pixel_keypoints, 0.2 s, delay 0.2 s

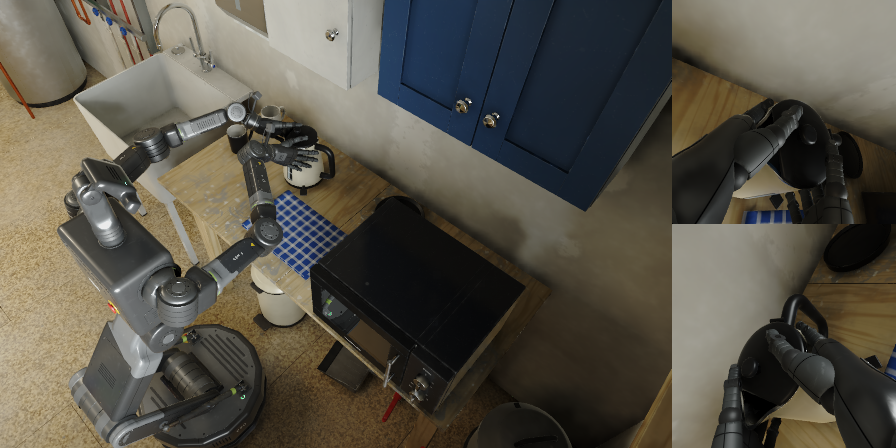R -164 -296 1764, 6 -53 85, 88 43 21, 50, tips 68 88 86, 35 146 93, 7 158 96, -24 149 92, -49 124 82. L -160 -286 1754, 65 75 -13, -53 32 -78, 48, tips 68 -88 87, 36 -145 95, 6 -156 99, -25 -148 93, -49 -124 82. Camera 2261, 0 -61 -80

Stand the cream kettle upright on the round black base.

R448401496447374496461386495t501500501i498497504m504499501r505489513l500500500 L436343508450380509460377503t499500500i498500501m502504504r508505506l500499500
